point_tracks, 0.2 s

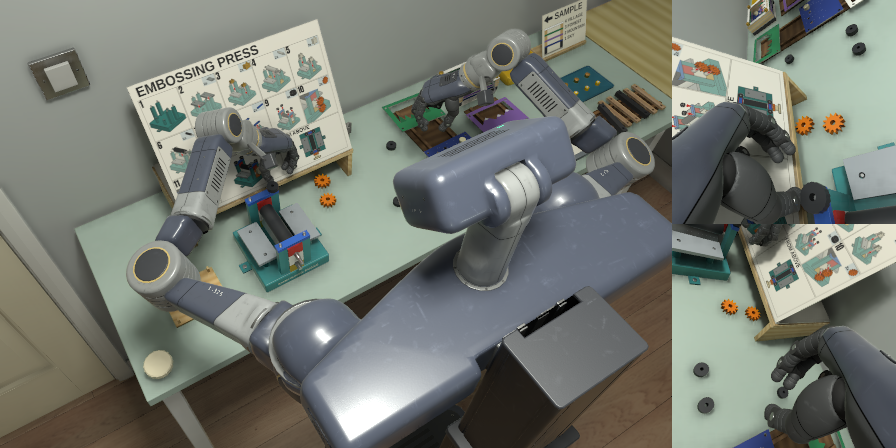R 214 -218 1300, 0 59 81, -97 -18 14, 22, tips 15 28 124, 24 65 125, 6 66 125, -10 40 66, -22 40 59. L -123 -112 1294, 0 59 81, -69 58 -43, 32, tips 12 -22 124, 24 -69 125, 6 -69 125, -10 -40 66, -21 -40 59. Base. Camera 1124, 0 -59 -81
0: (440.7, 80.8, 1.203)
1: (442.5, 125.3, 1.297)
2: (423.3, 122.2, 1.302)
3: (0.015, 0.028, 0.124)
4: (0.024, 0.065, 0.125)
5: (0.006, 0.066, 0.125)
6: (-0.010, 0.040, 0.066)
7: (-0.022, 0.040, 0.059)
10: (273.9, 132.4, 1.197)
11: (269.8, 178.2, 1.283)
12: (287.2, 165.3, 1.305)
13: (0.012, -0.022, 0.124)
14: (0.024, -0.069, 0.125)
15: (0.006, -0.069, 0.125)
16: (-0.010, -0.040, 0.066)
17: (-0.021, -0.040, 0.059)
base: (0.000, 0.000, 0.000)

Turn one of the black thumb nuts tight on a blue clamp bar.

0: (441.1, 80.8, 1.202)
1: (442.9, 125.3, 1.296)
2: (423.6, 122.2, 1.302)
3: (0.014, 0.028, 0.124)
10: (282.5, 136.3, 1.190)
11: (278.7, 181.5, 1.277)
12: (294.5, 169.6, 1.297)
13: (0.015, -0.027, 0.124)
